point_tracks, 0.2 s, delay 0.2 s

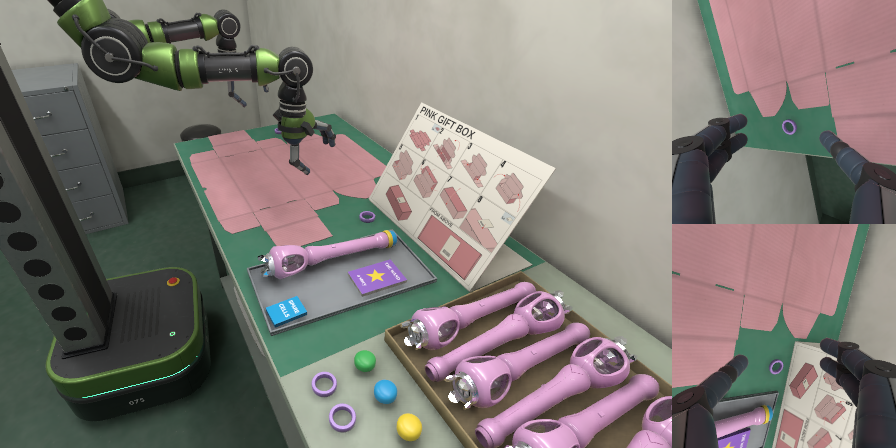R -48 -176 1025, 36 46 81, 58 -79 19, 79, tips 0 -49 146, 12 47 147, -12 47 147. L -287 -451 1409, 53 65 55, -84 49 23, 79, tips 0 48 146, 12 -48 147, -12 -48 147. Base. Camera 628, 0 -81 -58
0: (295.2, 122.7, 0.928)
1: (304.6, 168.8, 1.016)
2: (327.3, 139.4, 1.035)
3: (0.000, -0.049, 0.146)
4: (0.012, 0.047, 0.147)
5: (-0.012, 0.047, 0.147)
10: (230.0, 64.4, 1.343)
11: (241.8, 102.0, 1.420)
12: (264.3, 86.1, 1.398)
13: (0.000, 0.048, 0.146)
14: (0.012, -0.048, 0.147)
15: (-0.012, -0.048, 0.147)
base: (0.000, 0.000, 0.000)

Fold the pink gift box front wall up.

0: (296.0, 141.4, 0.955)
1: (305.0, 184.8, 1.043)
2: (327.3, 155.7, 1.062)
3: (0.000, -0.048, 0.146)
10: (231.9, 78.6, 1.370)
11: (243.4, 114.7, 1.447)
12: (265.4, 99.4, 1.425)
13: (0.000, 0.049, 0.146)
14: (0.012, -0.047, 0.147)
15: (-0.012, -0.047, 0.147)
